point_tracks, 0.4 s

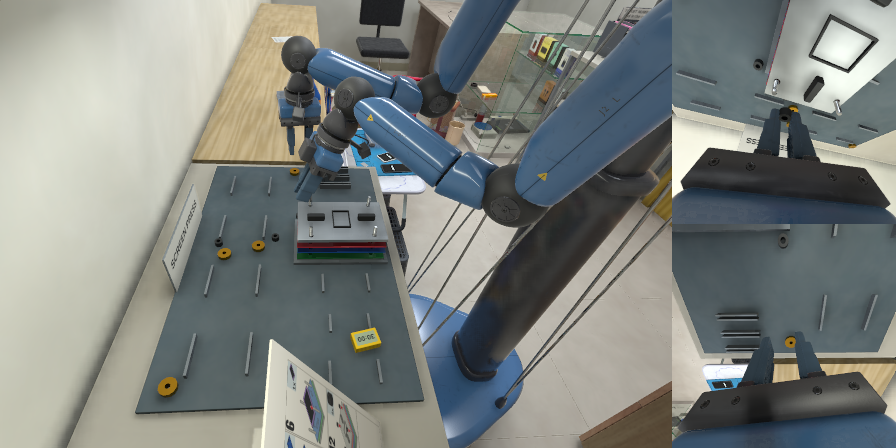R -93 -195 892, -6 74 67, -97 12 -22, 32. L -72 -69 749, -47 71 52, 24 67 -71, 16. Base. Camera 593, 6 -73 -68
0: (298.4, 101.6, 0.812)
1: (308.7, 146.3, 0.898)
2: (288.7, 147.7, 0.887)
10: (327.4, 144.9, 0.687)
11: (303.2, 196.1, 0.737)
12: (300.4, 186.2, 0.762)
base: (0.000, 0.000, 0.000)

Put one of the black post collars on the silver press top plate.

0: (298.3, 101.7, 0.812)
1: (308.6, 146.4, 0.898)
2: (288.6, 147.8, 0.887)
10: (333.8, 140.2, 0.705)
11: (309.6, 189.9, 0.756)
12: (307.1, 181.7, 0.778)
